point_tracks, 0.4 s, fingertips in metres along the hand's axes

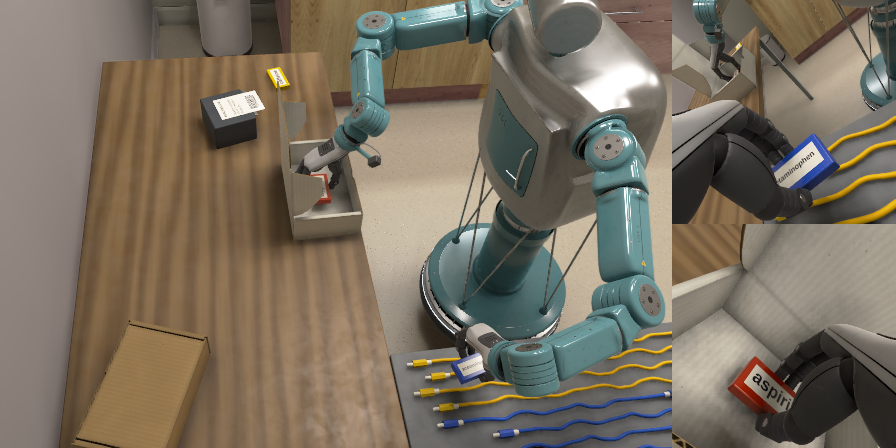R -40 -91 1492, -6 61 79, -99 9 -14, 37, tips 15 18 124, 21 70 125, 4 70 125. L 259 258 1163, -6 62 79, 40 74 -55, 37, tips 15 -19 124, 21 -71 125, 4 -71 126. Base. Camera 1940, 6 -62 -79
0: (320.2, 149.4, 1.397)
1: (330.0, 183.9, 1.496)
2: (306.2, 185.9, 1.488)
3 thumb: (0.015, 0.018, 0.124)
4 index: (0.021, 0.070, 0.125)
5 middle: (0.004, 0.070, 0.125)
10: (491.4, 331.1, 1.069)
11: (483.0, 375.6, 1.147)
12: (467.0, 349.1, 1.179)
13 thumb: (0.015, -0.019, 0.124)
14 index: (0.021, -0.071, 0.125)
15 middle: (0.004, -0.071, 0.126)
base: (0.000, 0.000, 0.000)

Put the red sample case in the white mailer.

0: (319.5, 156.1, 1.416)
1: (326.3, 190.2, 1.513)
2: (309.0, 191.9, 1.507)
3 thumb: (0.015, 0.031, 0.122)
4 index: (0.021, 0.064, 0.124)
5 middle: (0.004, 0.066, 0.124)
10: (491.5, 331.1, 1.069)
11: (481.0, 372.1, 1.151)
12: (469.2, 352.5, 1.175)
13 thumb: (0.016, -0.031, 0.122)
14 index: (0.021, -0.063, 0.124)
15 middle: (0.004, -0.067, 0.124)
